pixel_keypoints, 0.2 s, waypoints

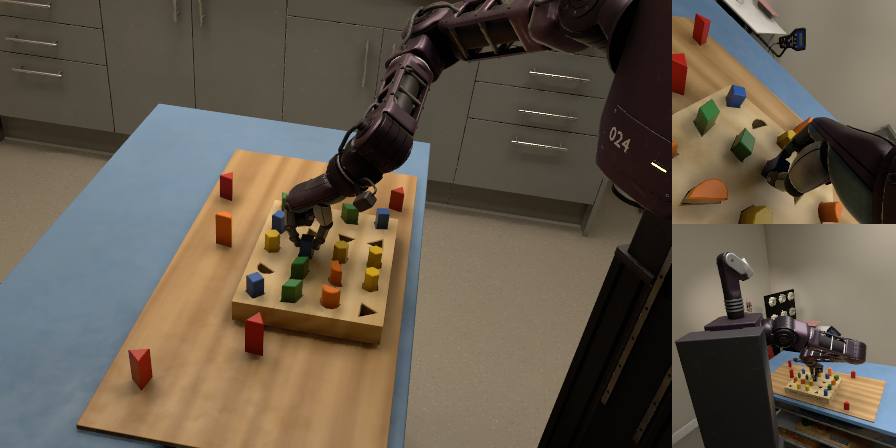R -45 25 1013, -6 81 58, -98 -17 13, 7, tips 13 24 104, 14 50 106, 5 38 53, -9 35 48, -18 35 43. Base. Camera 675, 8 -81 -58

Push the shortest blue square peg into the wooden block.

R472425503475529503462526502t501512497i501488496m500500500r500500500l500500500 B500500500
